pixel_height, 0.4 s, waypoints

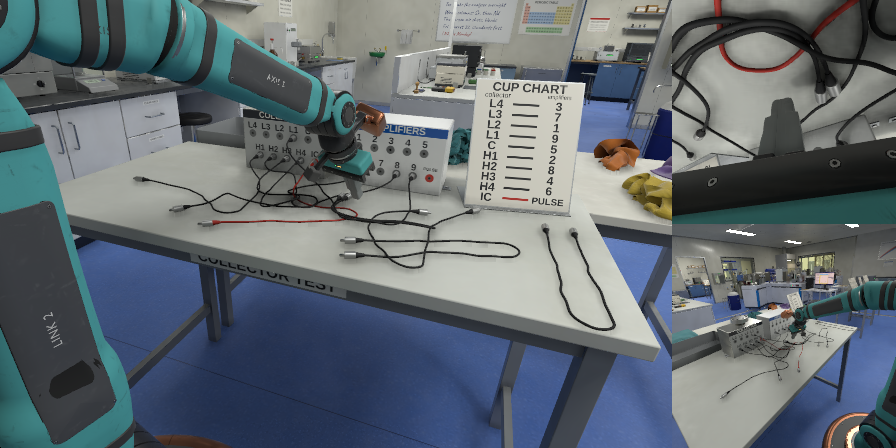R 58 328 860, 30 86 40, -79 -1 61, 0. Camera 364, 1 43 90, 100 -3 0

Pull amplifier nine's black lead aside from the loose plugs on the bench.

R357192035499503500500
